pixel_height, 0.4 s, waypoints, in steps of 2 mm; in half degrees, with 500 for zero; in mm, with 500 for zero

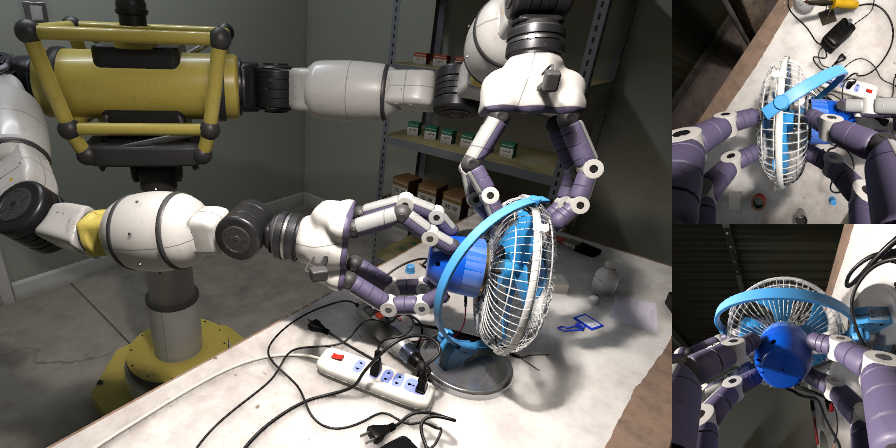R 187 360 658, 98 3 -21, -3 100 0, 64, tips 31 -45 234, 29 45 234, -29 44 233, -29 -46 234. L 302 269 659, -1 94 -35, -98 5 18, 62, tips 30 40 233, 29 -47 234, -29 -47 233, -29 42 233. Camera 1273, 2 41 91, 100 -5 0

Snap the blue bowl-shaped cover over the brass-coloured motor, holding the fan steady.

R439261457500500500524t500486500i500515500m500515501r500486500 L520212502500499501527t500517501i500485500m500485500r500516501
